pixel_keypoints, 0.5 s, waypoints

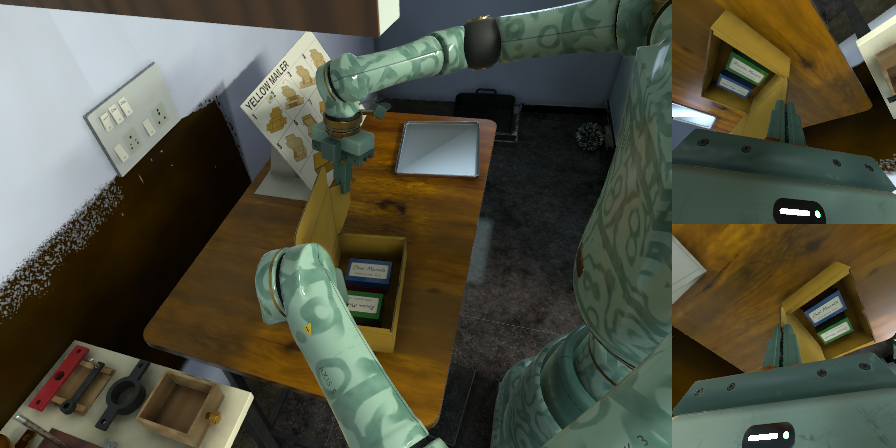R 14 -75 867, 1 79 62, 79 37 -49, 2. L -43 126 675, -1 31 95, -97 23 -8, 2. Base. Camera 730, -13 -71 -70

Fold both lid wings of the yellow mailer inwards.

R519369481512446488515453489 L502588516481620503491611510 B500500500
